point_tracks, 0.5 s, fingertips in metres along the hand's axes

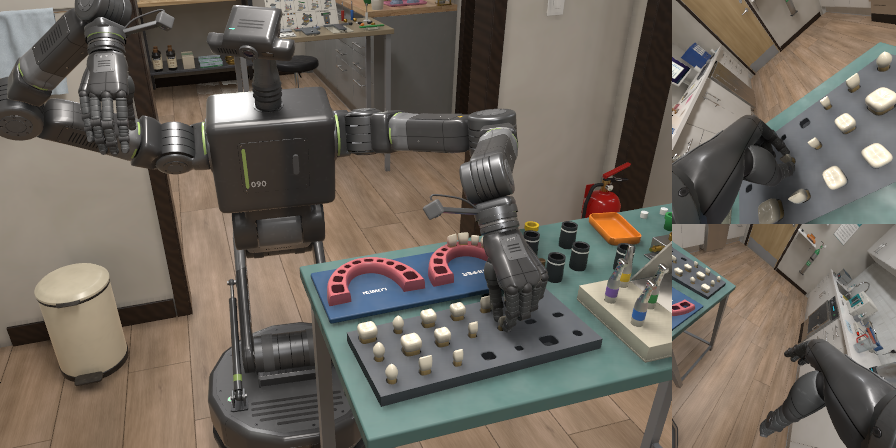R -361 -154 1019, 4 88 47, 15 46 -87, 96, tips 15 -12 123, 21 106 124, 4 106 125, -13 107 122, -28 104 102. L 262 149 929, 4 88 47, -30 -44 85, 2, tips 15 -35 125, 15 -60 126, 7 -43 74, -10 -40 66, -22 -39 59. Base. Camera 617, -4 -88 -47
0: (110.2, 63.6, 0.962)
1: (130.4, 123.2, 1.070)
2: (119.9, 145.5, 0.969)
3 thumb: (0.015, -0.012, 0.123)
4 index: (0.021, 0.106, 0.124)
5 middle: (0.004, 0.106, 0.125)
6 ring: (-0.013, 0.107, 0.122)
7 little: (-0.028, 0.104, 0.102)
10: (509.6, 252.3, 0.873)
11: (498.3, 314.0, 0.939)
12: (505.8, 321.9, 0.920)
13 thumb: (0.015, -0.035, 0.125)
14 index: (0.015, -0.060, 0.126)
15 middle: (0.007, -0.043, 0.074)
16 ring: (-0.010, -0.040, 0.066)
17 little: (-0.022, -0.039, 0.059)
base: (0.000, 0.000, 0.000)

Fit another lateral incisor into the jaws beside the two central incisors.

10: (510.4, 230.3, 0.862)
11: (499.0, 294.6, 0.927)
12: (506.2, 301.6, 0.910)
13 thumb: (0.017, -0.047, 0.121)
14 index: (0.018, -0.049, 0.122)
15 middle: (0.007, -0.043, 0.068)
16 ring: (-0.010, -0.040, 0.061)
17 little: (-0.021, -0.039, 0.056)
